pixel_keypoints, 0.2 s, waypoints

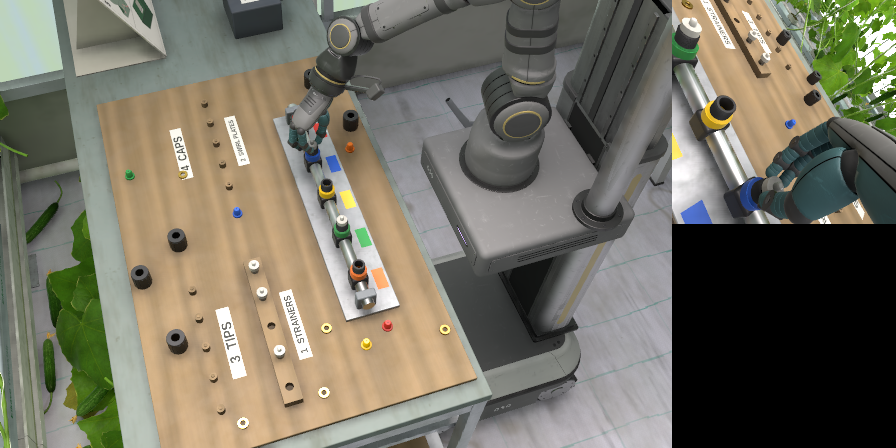R -44 -145 1361, 4 52 85, -79 54 -30, 12, tips 12 25 104, 20 48 105, 5 50 105. Base. Camera 1135, 0 -57 -82

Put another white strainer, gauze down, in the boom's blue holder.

R470314501480375499471384502t500506499i500497499m500498499 B500500500
